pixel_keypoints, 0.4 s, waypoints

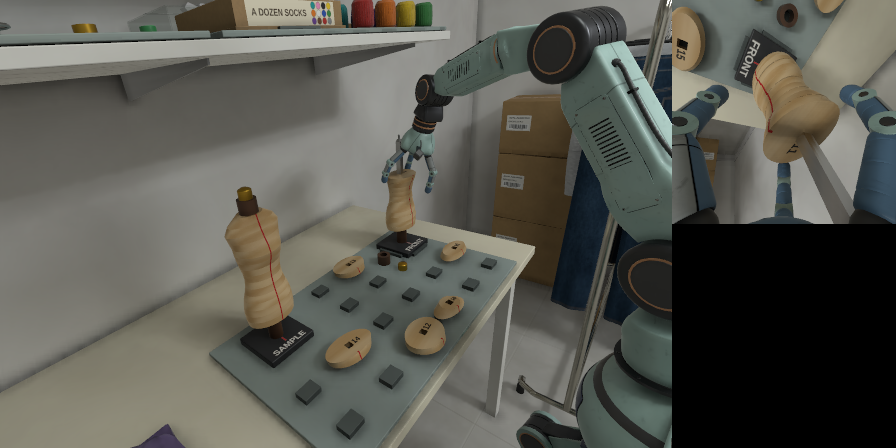R 208 -135 1024, -15 78 60, -74 -50 46, 127, tips 0 -71 147, 62 36 146, -62 36 147. Base. Camera 569, -10 -90 -41

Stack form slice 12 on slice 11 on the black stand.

R597376461607453460560417465i501501500m499499500 B500501500
